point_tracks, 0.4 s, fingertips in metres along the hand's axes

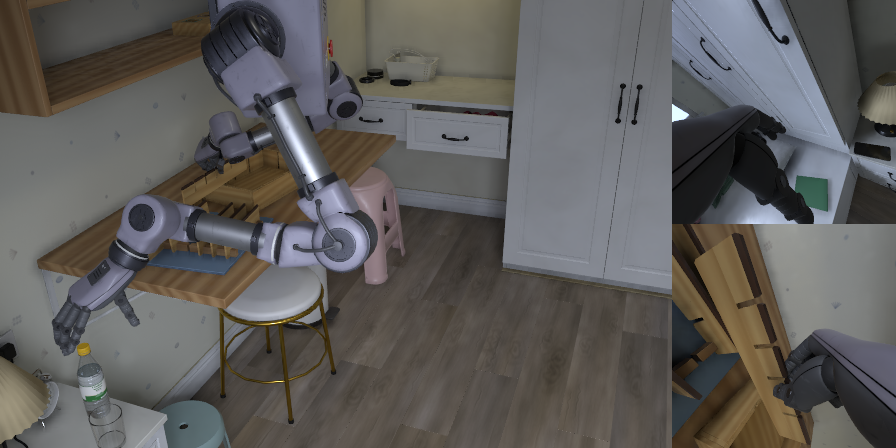R -341 -155 1999, 26 46 85, -94 -7 32, 0, tips 16 41 124, 21 55 125, 5 54 125, -11 40 60, -27 36 55. L -401 179 1169, -2 89 46, 87 -21 45, 96, tips 15 12 123, 26 -105 124, 5 -106 125, -16 -106 122, -40 -102 103. Base. Camera 1757, -4 -90 -44
0: (199.7, 146.2, 1.897)
1: (220.4, 169.5, 1.995)
2: (214.3, 169.2, 2.002)
3 thumb: (0.016, 0.041, 0.124)
4 index: (0.021, 0.055, 0.125)
5 middle: (0.005, 0.054, 0.125)
6 ring: (-0.011, 0.040, 0.060)
7 little: (-0.027, 0.036, 0.055)
10: (88.4, 268.0, 1.114)
11: (132.7, 319.3, 1.195)
12: (62.7, 338.5, 1.143)
13 thumb: (0.015, 0.012, 0.123)
14 index: (0.026, -0.105, 0.124)
15 middle: (0.005, -0.106, 0.125)
16 ring: (-0.016, -0.106, 0.122)
17 little: (-0.040, -0.102, 0.103)
base: (0.000, 0.000, 0.000)

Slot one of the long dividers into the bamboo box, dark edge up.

0: (212.6, 134.3, 1.981)
1: (232.7, 157.5, 2.077)
2: (226.9, 157.1, 2.084)
3 thumb: (0.020, 0.073, 0.106)
4 index: (0.020, 0.037, 0.116)
5 middle: (0.005, 0.038, 0.116)
6 ring: (-0.011, 0.040, 0.061)
10: (88.4, 267.9, 1.114)
11: (132.6, 319.4, 1.195)
12: (62.6, 338.5, 1.143)
